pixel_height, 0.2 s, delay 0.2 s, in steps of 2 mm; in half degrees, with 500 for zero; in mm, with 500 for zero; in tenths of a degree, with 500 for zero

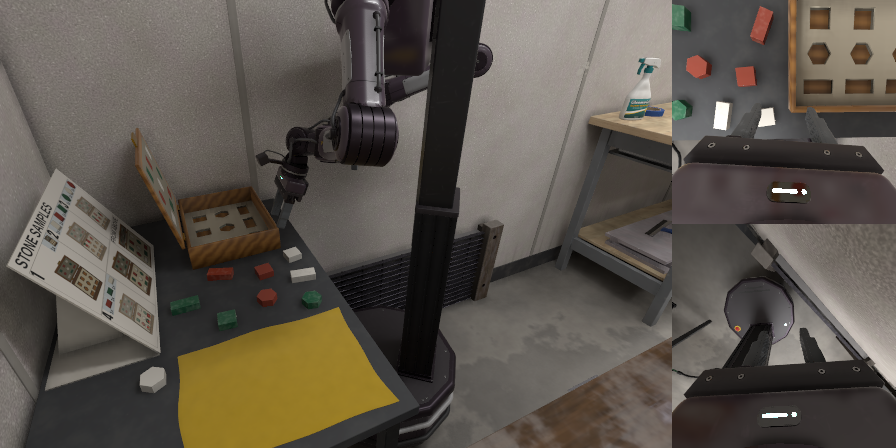R 65 476 1226, 0 100 -1, 29 1 96, 44. L -156 482 866, -35 93 -13, -33 1 94, 64. Base. Camera 1393, -1 50 86, 100 1 0

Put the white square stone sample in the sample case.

R355163459501500500500 L277217455501500500500 B499502501
